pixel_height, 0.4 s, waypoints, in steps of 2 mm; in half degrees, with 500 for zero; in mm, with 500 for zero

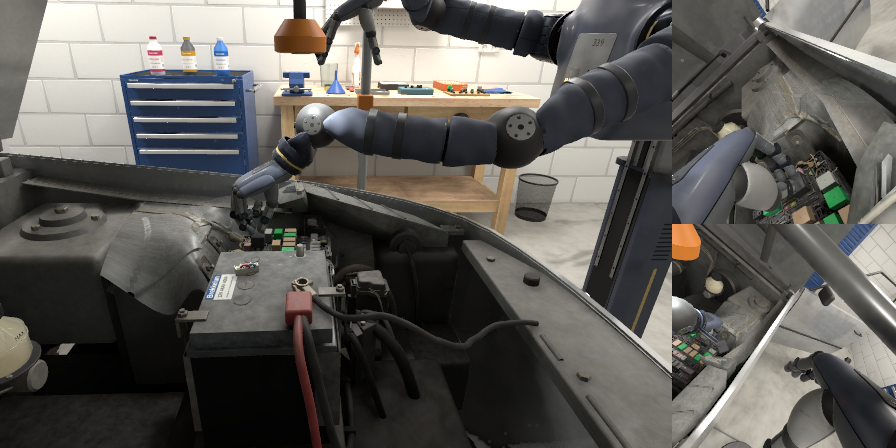R 29 39 931, 0 100 0, -100 0 -5, 96, tips 15 -12 123, 21 106 124, 4 106 125, -13 107 122, -28 104 102. L -144 323 707, -5 100 -1, 100 5 5, 2, tips 15 -38 124, 23 -56 125, 6 -55 125, -10 -40 66, -21 -39 59. Camera 1173, 1 41 91, 100 -1 0

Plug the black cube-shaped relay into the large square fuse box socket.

R349058567 L256233417500500500502t500501500i500500501m500500500r500500500l500500500
